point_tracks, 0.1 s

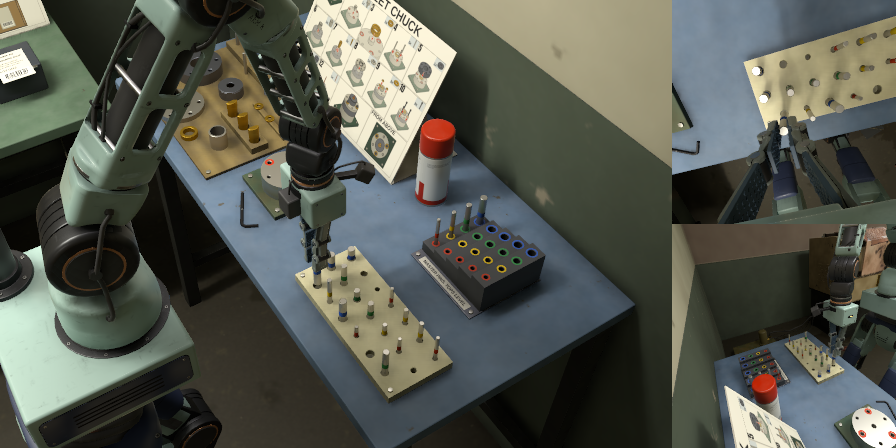R -32 51 1316, 1 67 74, 52 63 -57, 12. Base. Camera 1080, -1 -68 -74
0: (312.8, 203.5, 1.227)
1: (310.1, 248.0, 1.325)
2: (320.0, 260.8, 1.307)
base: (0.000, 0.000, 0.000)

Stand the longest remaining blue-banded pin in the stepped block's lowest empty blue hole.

0: (317.1, 185.1, 1.201)
1: (315.7, 234.2, 1.296)
2: (322.1, 242.3, 1.285)
